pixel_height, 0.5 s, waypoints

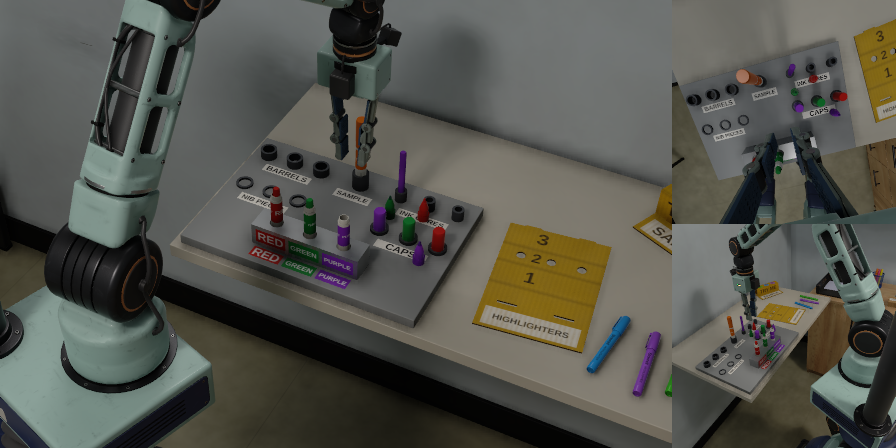R 32 1083 1360, 0 100 0, 89 0 -45, 25. Base. Camera 1270, 0 67 74, 100 0 0

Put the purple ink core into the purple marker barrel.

R403135158501500499500 B500500500
